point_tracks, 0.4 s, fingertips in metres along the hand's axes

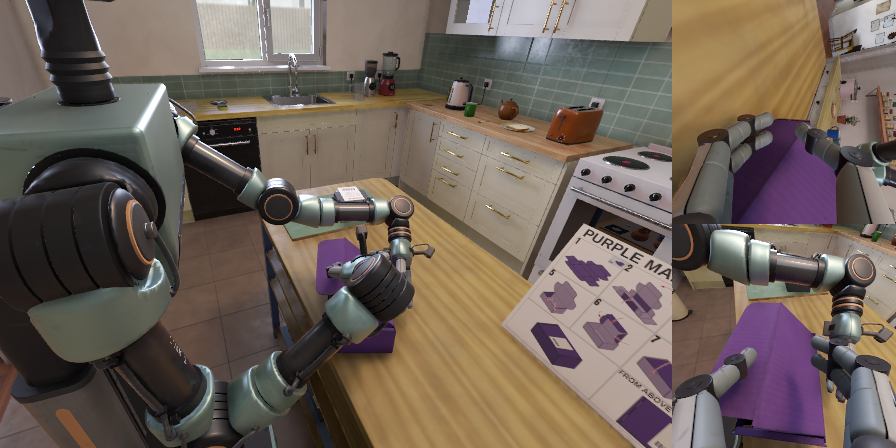R 45 83 679, -7 -2 100, 98 -17 7, 60, tips 0 -39 145, 12 37 147, -12 38 147. L 159 178 757, -3 89 -45, -24 -44 -86, 24, tips 0 21 146, 12 -20 147, -12 -20 146. Base. Camera 1473, 3 -85 -52
0: (365.7, 272.1, 0.559)
1: (337.7, 265.7, 0.677)
2: (374.7, 258.8, 0.682)
3 thumb: (0.000, -0.039, 0.145)
4 index: (0.012, 0.037, 0.147)
5 middle: (-0.012, 0.038, 0.147)
10: (399.6, 251.0, 0.810)
11: (402.2, 296.4, 0.737)
12: (403.3, 300.9, 0.776)
13 thumb: (0.000, 0.021, 0.146)
14 index: (0.012, -0.020, 0.147)
15 middle: (-0.012, -0.020, 0.146)
base: (0.000, 0.000, 0.000)

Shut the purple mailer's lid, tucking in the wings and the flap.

0: (356.8, 273.4, 0.561)
1: (330.3, 266.6, 0.678)
2: (367.6, 259.9, 0.683)
3 thumb: (0.000, -0.040, 0.146)
4 index: (0.012, 0.038, 0.147)
10: (398.2, 253.4, 0.809)
11: (399.0, 297.9, 0.732)
12: (400.4, 303.3, 0.769)
